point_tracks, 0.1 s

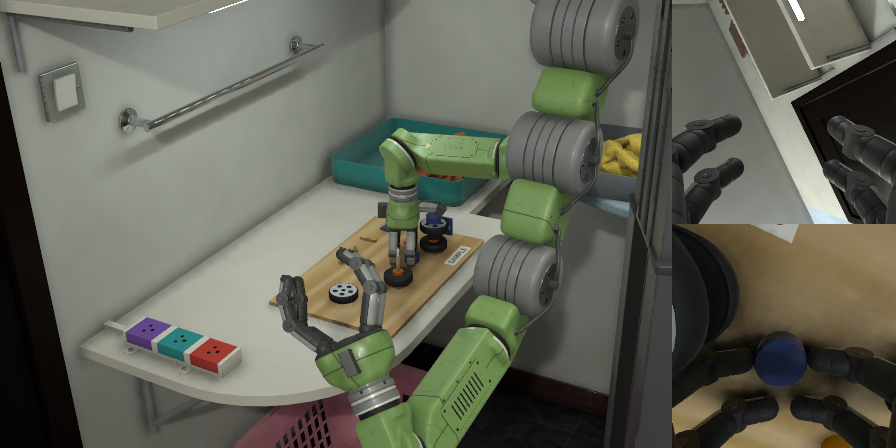R 146 79 1928, 4 90 44, -13 44 -89, 33, tips 19 -26 131, 18 23 131, -18 12 131, -18 -12 131. L -19 61 1113, -39 -90 21, -87 43 23, 61, tips 19 39 147, 18 -39 147, -18 -39 147, -18 39 147. Base. Camera 1697, -4 -90 -44
0: (402.1, 209.1, 1.875)
1: (403.4, 253.7, 1.951)
2: (401.8, 265.4, 1.904)
3: (0.019, -0.026, 0.131)
4: (0.018, 0.023, 0.131)
5: (-0.018, 0.012, 0.131)
6: (-0.018, -0.012, 0.131)
10: (358.2, 361.5, 1.087)
11: (291.9, 285.4, 1.122)
12: (348.7, 258.0, 1.103)
13: (0.019, 0.039, 0.147)
14: (0.018, -0.039, 0.147)
15: (-0.018, -0.039, 0.147)
16: (-0.018, 0.039, 0.147)
base: (0.000, 0.000, 0.000)

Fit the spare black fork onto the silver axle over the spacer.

0: (402.1, 209.0, 1.875)
1: (403.4, 253.7, 1.951)
2: (401.8, 265.4, 1.904)
3: (0.019, -0.026, 0.130)
5: (-0.018, 0.007, 0.131)
6: (-0.018, -0.007, 0.131)
10: (358.2, 361.5, 1.087)
11: (291.7, 285.5, 1.122)
12: (348.9, 257.9, 1.103)
